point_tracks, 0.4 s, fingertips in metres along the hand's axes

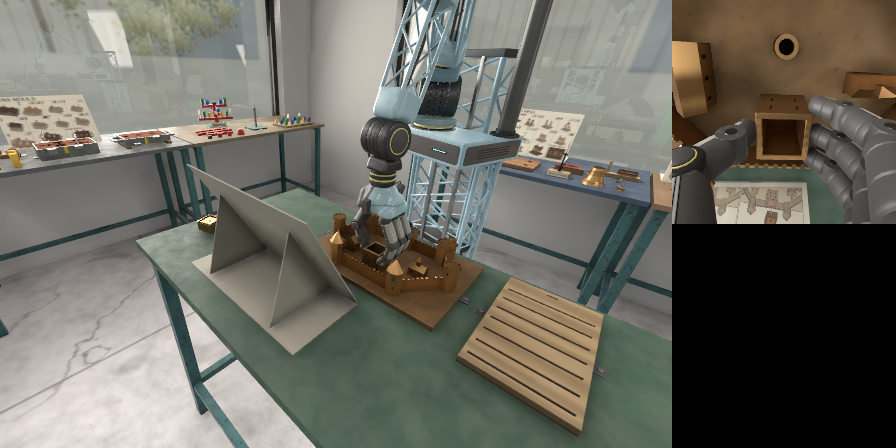R 106 63 774, 0 89 45, 73 31 -61, 48, tips 0 -37 176, 30 32 178, 0 34 178, -30 32 178. Base. Camera 483, 3 -88 -47
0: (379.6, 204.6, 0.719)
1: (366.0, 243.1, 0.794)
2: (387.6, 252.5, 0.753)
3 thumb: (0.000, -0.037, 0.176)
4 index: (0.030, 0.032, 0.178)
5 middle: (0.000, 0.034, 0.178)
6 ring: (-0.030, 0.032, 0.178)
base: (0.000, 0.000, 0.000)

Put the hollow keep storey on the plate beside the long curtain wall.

0: (375.4, 193.9, 0.712)
1: (361.3, 233.1, 0.789)
2: (383.7, 243.3, 0.744)
3 thumb: (0.000, -0.041, 0.176)
4 index: (0.030, 0.036, 0.178)
5 middle: (0.000, 0.037, 0.178)
6 ring: (-0.030, 0.036, 0.178)
